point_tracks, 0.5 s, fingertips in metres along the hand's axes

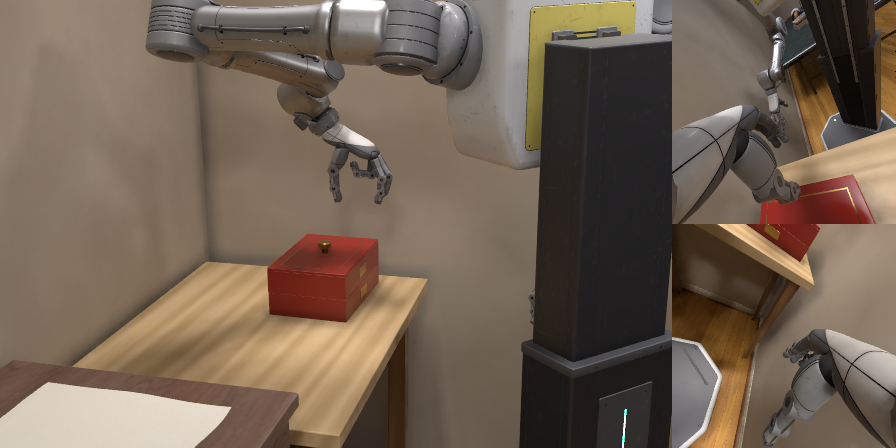R 470 199 1931, 13 97 21, -76 -4 65, 104, tips 9 -10 133, 25 112 135, 7 113 135, -11 113 131. L 44 -56 1851, 2 96 28, -100 1 5, 63, tips 12 -11 134, 26 -90 136, 7 -91 135, -11 -43 71. Base. Camera 1519, -2 -96 -29
0: (557.2, 263.5, 1.906)
1: (589.9, 322.2, 1.891)
2: (535.1, 316.1, 1.971)
3 thumb: (0.009, -0.010, 0.133)
4 index: (0.025, 0.112, 0.135)
5 middle: (0.007, 0.113, 0.135)
6 ring: (-0.011, 0.113, 0.131)
10: (356.2, 135.2, 1.817)
11: (336.2, 194.9, 1.853)
12: (378.1, 194.5, 1.849)
13 thumb: (0.012, -0.011, 0.134)
14 index: (0.026, -0.090, 0.136)
15 middle: (0.007, -0.091, 0.135)
16 ring: (-0.011, -0.043, 0.071)
base: (0.000, 0.000, 0.000)

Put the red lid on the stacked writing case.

done
